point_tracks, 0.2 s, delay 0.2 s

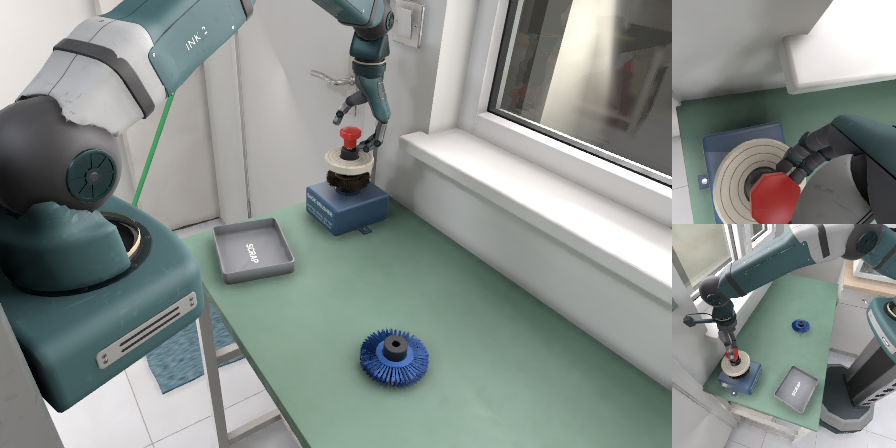R 32 -195 1061, -59 54 60, 73 68 10, 57, tips 15 11 124, 21 83 125, 4 82 125. Camera 625, 3 -84 -55
0: (386.9, 91.9, 0.988)
1: (336.9, 118.4, 1.057)
2: (363.2, 143.8, 1.065)
3: (0.015, 0.011, 0.124)
4: (0.021, 0.083, 0.125)
5: (0.004, 0.082, 0.125)

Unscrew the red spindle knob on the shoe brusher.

0: (362.8, 99.1, 0.949)
1: (346.8, 115.9, 1.072)
2: (353.6, 147.8, 1.047)
5: (0.004, 0.083, 0.125)
